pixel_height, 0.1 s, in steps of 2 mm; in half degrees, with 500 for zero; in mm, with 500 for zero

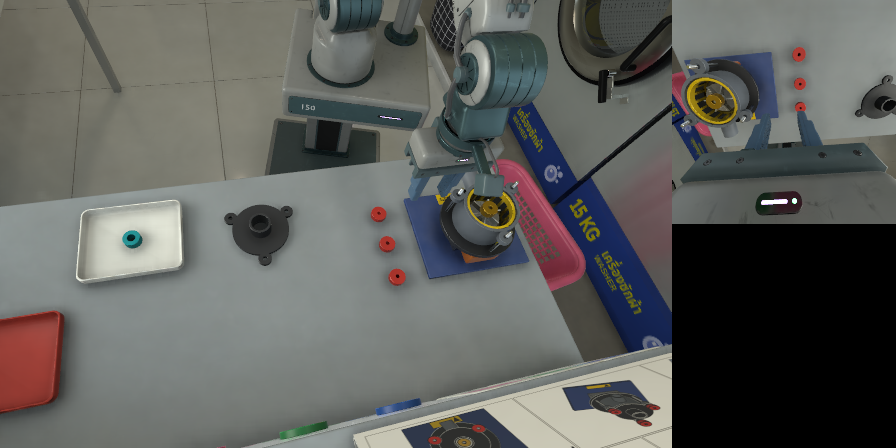R 198 487 321, 0 100 0, -98 0 -21, 38. Camera 1463, 10 88 46, 99 -11 0

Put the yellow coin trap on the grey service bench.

R465187493500500500500
